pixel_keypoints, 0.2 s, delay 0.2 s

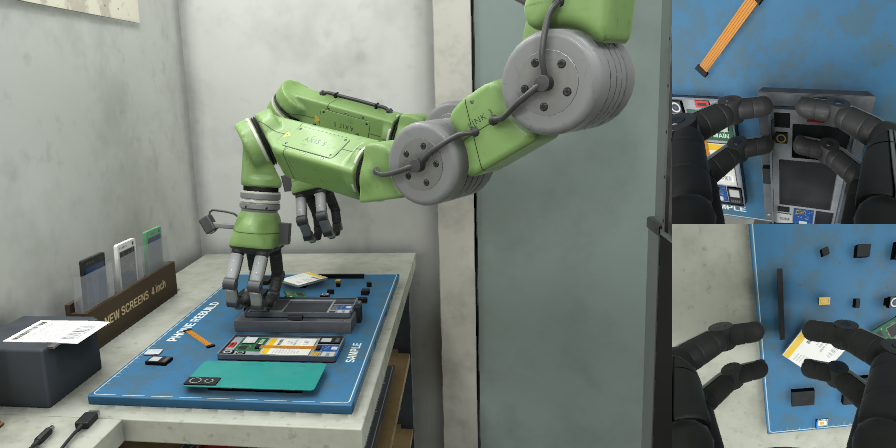R -19 30 1244, 23 97 7, -20 12 -97, 28, tips 18 -22 131, 18 22 131, -18 22 130, -18 -22 131. L -123 128 1009, -7 99 8, 21 -7 98, 16, tips 18 16 131, 18 -16 131, -18 -16 130, -18 16 131. Base. Camera 349, -5 -98 -19

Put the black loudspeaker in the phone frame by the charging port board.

R471428498484521497485525506t500507497i500490496m500491496r500510496 L417502494417617497408625491t500504500i500497500m500497500r500503500 B500500500
